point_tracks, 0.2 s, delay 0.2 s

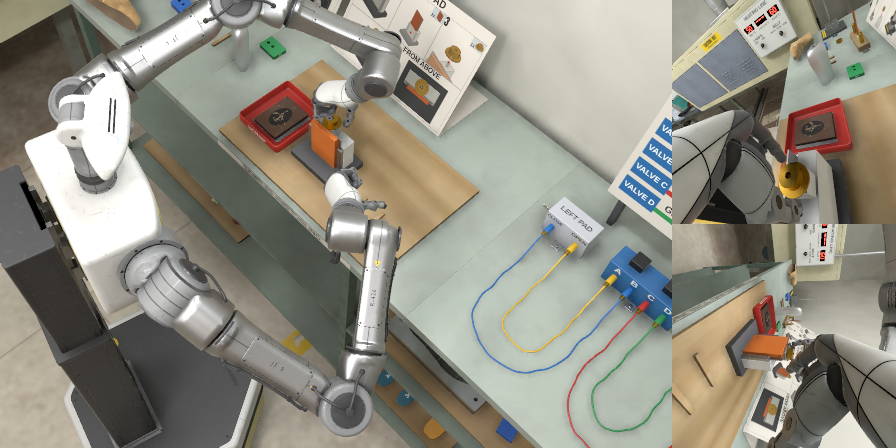R 55 -76 1786, 56 -14 82, -66 -68 33, 70, tips 9 -8 134, 17 109 135, 7 47 80, -11 44 71. L -7 -251 1913, -1 52 85, 94 30 -17, 32, tips 13 -17 134, 16 -84 135, 7 -47 80, -11 -43 71. Base. Camera 1677, 2 -52 -85
0: (329.1, 194.9, 1.688)
1: (373.7, 202.4, 1.771)
2: (346.3, 175.1, 1.801)
3: (0.009, -0.008, 0.134)
4: (0.017, 0.109, 0.135)
5: (0.007, 0.047, 0.080)
6: (-0.011, 0.044, 0.071)
10: (332.6, 82.1, 1.810)
11: (342.5, 119.3, 1.908)
12: (321.7, 113.1, 1.917)
13: (0.013, -0.017, 0.134)
14: (0.016, -0.084, 0.135)
15: (0.007, -0.047, 0.080)
16: (-0.011, -0.043, 0.071)
base: (0.000, 0.000, 0.000)

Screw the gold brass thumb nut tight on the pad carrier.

0: (329.0, 194.6, 1.688)
1: (373.5, 202.0, 1.772)
2: (346.3, 174.9, 1.801)
3: (0.009, -0.008, 0.133)
4: (0.017, 0.111, 0.135)
5: (0.007, 0.047, 0.079)
10: (332.9, 81.6, 1.812)
11: (341.4, 111.4, 1.922)
12: (322.6, 120.3, 1.907)
14: (0.016, -0.085, 0.135)
15: (0.007, -0.047, 0.079)
16: (-0.011, -0.043, 0.070)
